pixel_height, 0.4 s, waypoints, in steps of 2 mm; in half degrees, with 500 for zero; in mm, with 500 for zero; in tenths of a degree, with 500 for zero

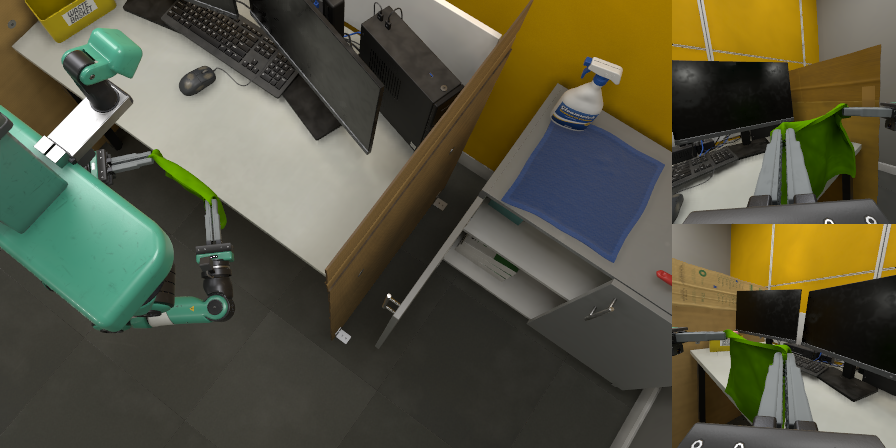R -292 1353 471, -11 -11 99, 99 0 11, 3. L -453 1353 591, 98 -11 18, 18 1 -98, 5. Base. Camera 2313, 0 95 30, 100 0 0

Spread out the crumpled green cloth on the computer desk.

R210204480500500500497 L147157480500500500502 B500500500
